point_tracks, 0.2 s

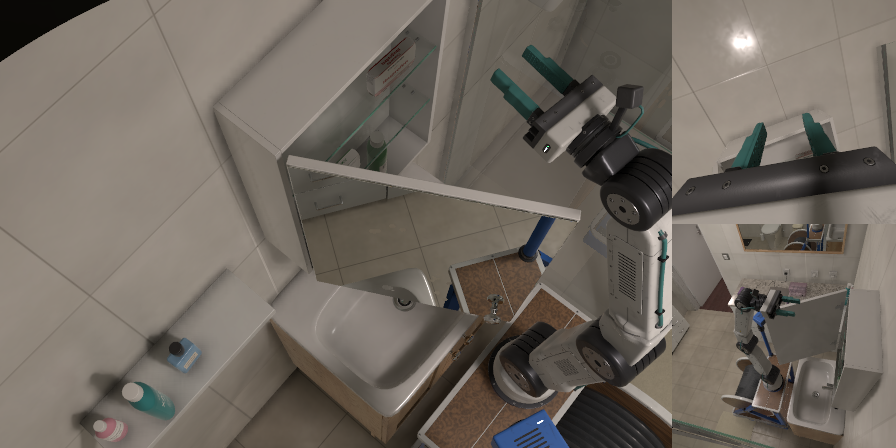R 236 -204 949, -65 -72 23, 75 -58 31, 51. Camera 2695, -5 -37 -93
0: (582.6, 130.8, 0.922)
1: (497.2, 81.0, 0.939)
2: (533.9, 53.2, 0.960)

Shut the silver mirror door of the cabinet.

0: (572.9, 140.5, 0.907)
1: (484.1, 93.6, 0.910)
2: (516.9, 62.3, 0.937)
